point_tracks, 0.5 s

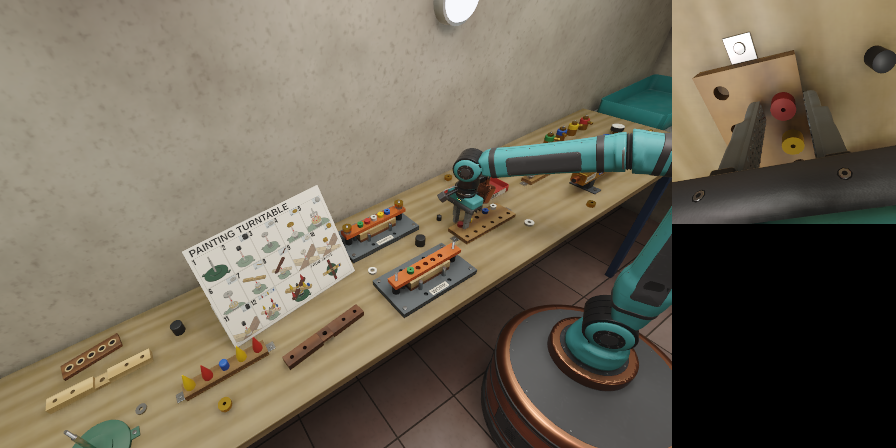R 430 -7 1204, 11 76 64, -51 -51 70, 35. Base. Camera 840, -11 -76 -64
0: (464.4, 192.3, 1.128)
1: (466.1, 224.9, 1.185)
2: (454.0, 217.0, 1.223)
base: (0.000, 0.000, 0.000)

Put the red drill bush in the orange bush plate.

0: (464.5, 193.4, 1.131)
1: (466.1, 225.9, 1.188)
2: (454.1, 217.9, 1.226)
